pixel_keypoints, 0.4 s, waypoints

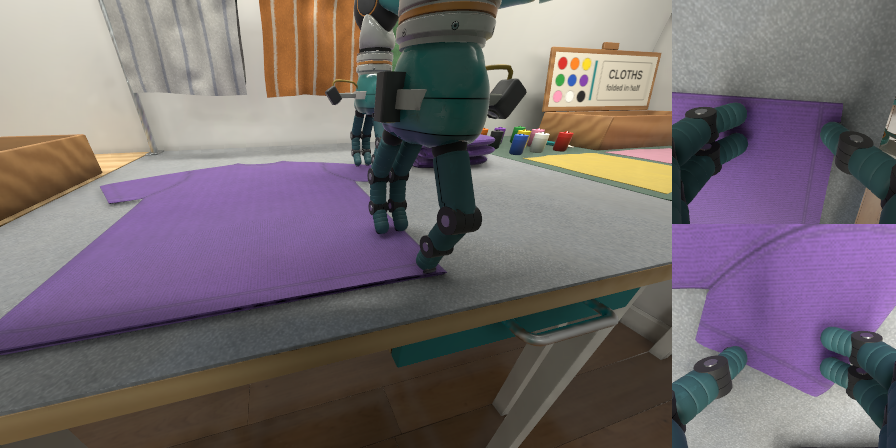R 66 -124 477, 1 89 46, -26 -45 86, 49, tips 0 -34 145, 12 32 146, -12 32 146. L 69 10 233, -1 88 48, 26 46 -85, 49, tips 0 34 146, 12 -33 147, -12 -33 147. Base. Head -15 28. Camera 919, 0 -88 -47

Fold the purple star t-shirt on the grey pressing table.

R536306504539415498525402508t500500500i500500500m500500500 L593311508592550498553492513t500500500i500500500m500500500
